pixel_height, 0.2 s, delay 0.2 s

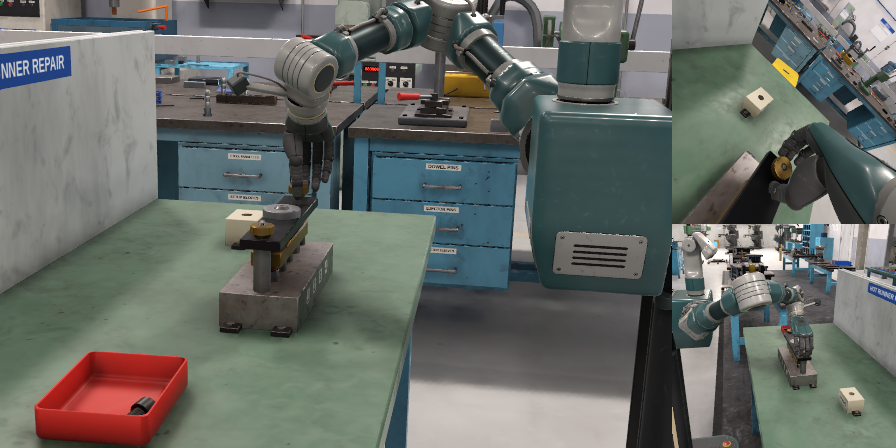R -53 306 1469, 1 100 -2, 1 2 100, 38, tips 15 20 124, 21 72 125, 5 73 126, -12 72 122, -28 74 109. Base. Camera 450, 1 24 97, 100 -2 0

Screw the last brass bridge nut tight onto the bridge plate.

R298187144500392502499t500500500i500501500m499500500r500501500l500502500 B500500500
